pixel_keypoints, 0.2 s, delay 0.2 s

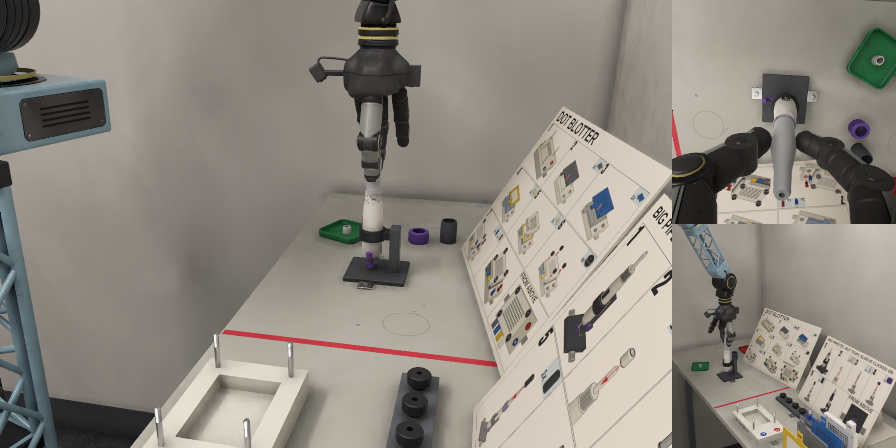R 61 -96 974, -1 94 34, 22 -33 92, 22, tips 0 -24 176, 30 124 157, 0 21 178, -30 124 157. Base. Camera 1250, 0 -94 -34

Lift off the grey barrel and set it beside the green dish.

R540289499536407508538402491t500509497i500495504m500487495r500495505
